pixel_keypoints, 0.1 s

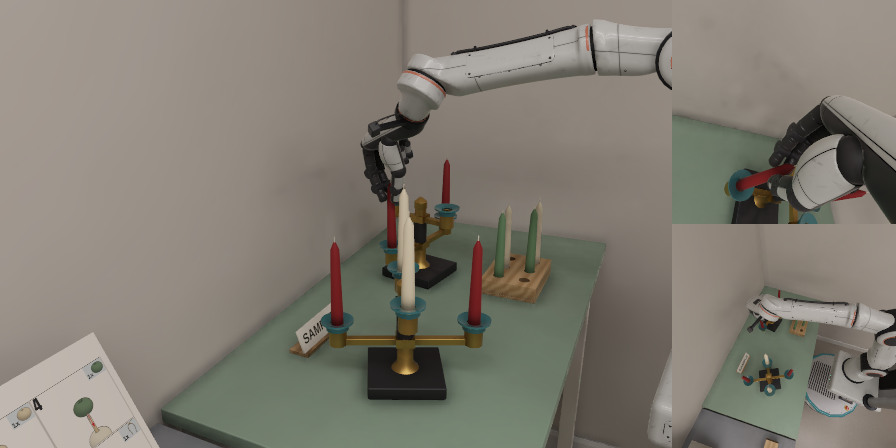R 115 -66 1305, 17 86 48, -52 -33 79, 9, tips 21 49 177, 34 79 178, 9 79 179, -14 61 80, -31 59 72. Base. Camera 627, -3 -94 -34

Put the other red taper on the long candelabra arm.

R545375500558456497548449503t500494500i500507500m500507500r500499502l500499502 B500500500
